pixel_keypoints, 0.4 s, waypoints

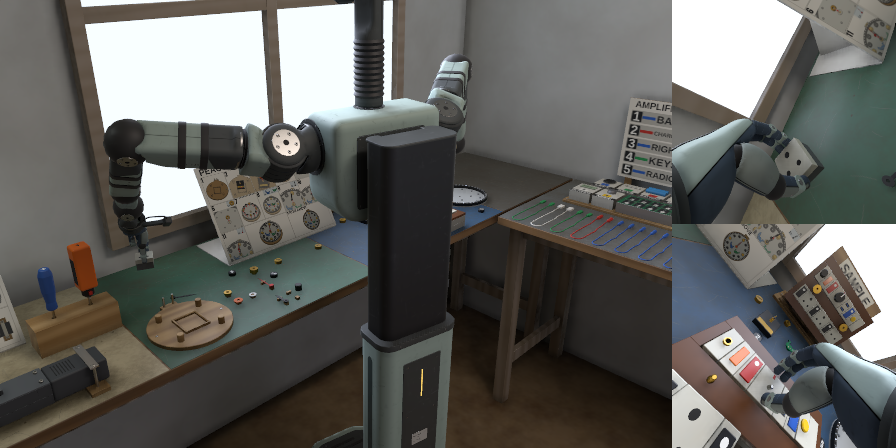R 248 -58 1941, 2 91 41, -67 -29 68, 26, tips 14 20 105, 20 59 106, 6 58 105, -8 34 56. L -507 81 1560, 2 92 40, 32 37 -87, 40, tips 13 -12 104, 21 -64 105, 5 -64 105, -8 -36 47. Base. Camera 800, -2 -92 -40

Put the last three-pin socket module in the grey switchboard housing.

R575402490578456492570452489t499501499i500499500m499500500r500500500 L311495463321564470316554460t501477495i499511498m499511497r500501501 B500500500
